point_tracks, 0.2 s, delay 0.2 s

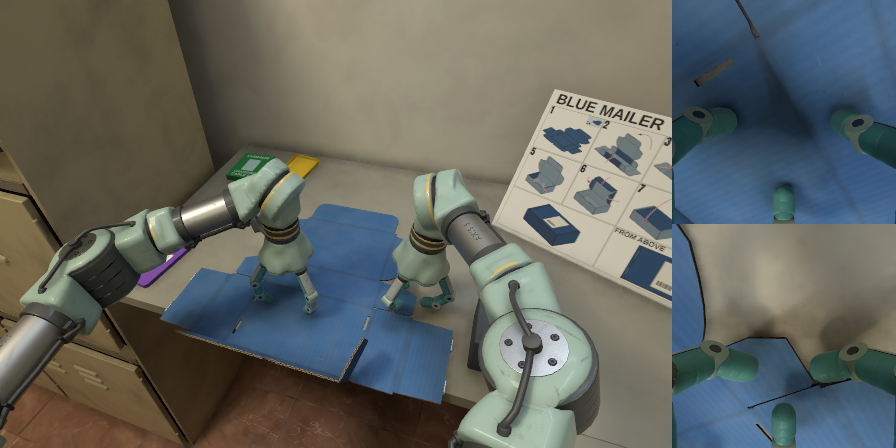R 132 137 759, -8 73 68, 17 68 -71, 39, tips 0 -28 133, 24 14 132, -24 13 133. L -82 130 783, 5 77 64, 33 -61 71, 76, tips 0 46 147, 40 -23 146, -40 -23 146. Base. Camera 615, -5 -77 -64
0: (422.2, 253.6, 0.677)
1: (402.8, 285.4, 0.780)
2: (412.4, 311.7, 0.738)
3: (0.000, -0.028, 0.133)
4: (0.024, 0.014, 0.132)
5: (-0.024, 0.013, 0.133)
10: (283.8, 245.2, 0.706)
11: (301.7, 274.0, 0.817)
12: (280.8, 311.6, 0.748)
13: (0.000, 0.046, 0.147)
14: (0.040, -0.023, 0.146)
15: (-0.040, -0.023, 0.146)
base: (0.000, 0.000, 0.000)

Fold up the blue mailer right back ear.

0: (411.9, 257.4, 0.692)
1: (394.0, 288.1, 0.795)
2: (403.1, 314.2, 0.752)
3: (0.000, -0.028, 0.132)
4: (0.024, 0.013, 0.133)
5: (-0.024, 0.014, 0.133)
10: (285.7, 254.3, 0.719)
11: (303.5, 280.6, 0.831)
12: (282.3, 319.3, 0.761)
14: (0.035, -0.019, 0.148)
15: (-0.049, -0.029, 0.148)
